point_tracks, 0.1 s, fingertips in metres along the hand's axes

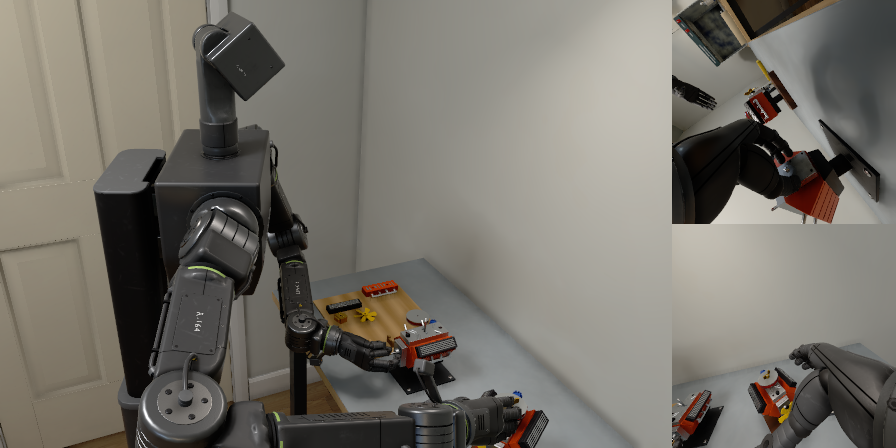R 201 271 943, -3 15 99, 100 0 3, 81, tips 12 -21 97, 17 101 98, 3 101 98, -11 101 96, -23 96 79. L 119 282 1348, 90 -1 44, -40 -42 82, 23, tips 13 -22 105, 20 -58 105, 5 -58 105, -9 -34 56, -18 -33 50. Base. Camera 940, 2 -89 -45
0: (490.1, 414.8, 0.824)
1: (435.2, 402.6, 0.942)
2: (501.4, 402.2, 0.944)
3 thumb: (0.012, -0.021, 0.097)
4 index: (0.017, 0.101, 0.098)
5 middle: (0.003, 0.101, 0.098)
6 ring: (-0.011, 0.101, 0.096)
7 little: (-0.023, 0.096, 0.079)
10: (340.3, 359.6, 1.295)
11: (385.5, 348.1, 1.365)
12: (394.8, 359.7, 1.330)
13 thumb: (0.013, -0.022, 0.105)
14 index: (0.020, -0.058, 0.105)
15 middle: (0.005, -0.058, 0.105)
16 ring: (-0.009, -0.034, 0.056)
17 little: (-0.018, -0.033, 0.050)
base: (0.000, 0.000, 0.000)

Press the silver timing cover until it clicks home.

0: (490.3, 414.7, 0.825)
1: (435.4, 402.5, 0.942)
2: (501.5, 402.1, 0.945)
3 thumb: (0.012, -0.021, 0.098)
4 index: (0.017, 0.100, 0.098)
5 middle: (0.003, 0.100, 0.099)
6 ring: (-0.011, 0.101, 0.095)
7 little: (-0.024, 0.098, 0.078)
10: (340.1, 361.5, 1.297)
11: (386.5, 348.6, 1.362)
12: (394.4, 358.3, 1.332)
13 thumb: (0.013, -0.024, 0.105)
14 index: (0.020, -0.054, 0.105)
15 middle: (0.005, -0.054, 0.105)
16 ring: (-0.008, -0.034, 0.056)
17 little: (-0.018, -0.032, 0.050)
